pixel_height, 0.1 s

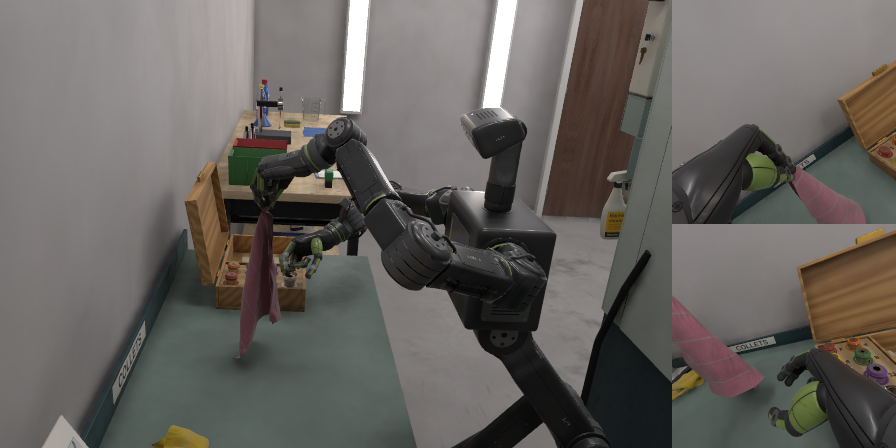R -52 642 1373, -17 57 -80, -98 -3 19, 38, tips 15 20 124, 24 74 126, 6 74 125, -10 41 66, -22 39 59. L -116 402 1192, -26 95 18, 96 28 -5, 0, tips 14 -40 126, 22 -45 124, 7 -53 127, -11 -43 56, -22 -41 51. Base. Camera 792, 2 35 94, 100 -7 0

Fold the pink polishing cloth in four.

R297270150500500500501t500501500i500500500m500500500r500500499l500500500 L267200390502483498500t505460481i496512494m496521488r500500500l500500500 B500500500
